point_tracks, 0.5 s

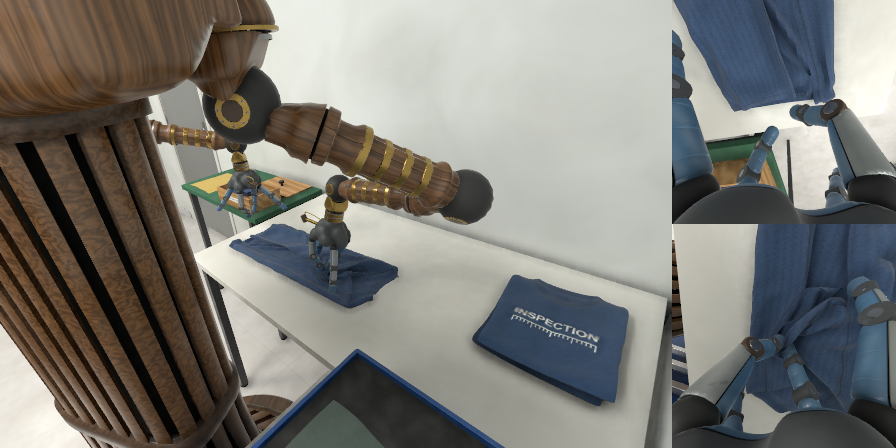R -38 147 1110, -17 90 41, 96 5 28, 0, tips 0 -10 181, 116 0 177, 1 6 182, -116 0 177. L -351 -53 1375, 8 88 46, -17 47 -87, 30, tips 0 25 179, 145 0 158, 0 -25 179, -140 0 163. Base. Camera 694, -8 -88 -47
0: (329.4, 235.2, 1.061)
1: (320.7, 266.9, 1.107)
2: (326.5, 267.0, 1.113)
3: (0.000, -0.010, 0.181)
4: (0.116, 0.000, 0.177)
5: (0.001, 0.006, 0.182)
6: (-0.116, 0.000, 0.177)
10: (244.0, 182.8, 1.320)
11: (247.6, 212.8, 1.353)
12: (252.4, 207.5, 1.397)
13: (0.000, 0.025, 0.179)
14: (0.145, 0.000, 0.158)
15: (0.000, -0.025, 0.179)
16: (-0.140, 0.000, 0.163)
base: (0.000, 0.000, 0.000)

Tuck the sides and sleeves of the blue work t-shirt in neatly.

0: (332.9, 237.4, 1.062)
1: (322.2, 268.8, 1.106)
2: (328.0, 269.1, 1.112)
3: (0.000, 0.018, 0.162)
4: (0.115, 0.000, 0.177)
5: (0.000, -0.034, 0.154)
6: (-0.115, 0.000, 0.177)
10: (244.0, 182.8, 1.320)
11: (247.7, 212.8, 1.353)
12: (252.4, 207.5, 1.397)
13: (0.000, 0.026, 0.179)
14: (0.146, 0.000, 0.157)
16: (-0.146, 0.000, 0.157)
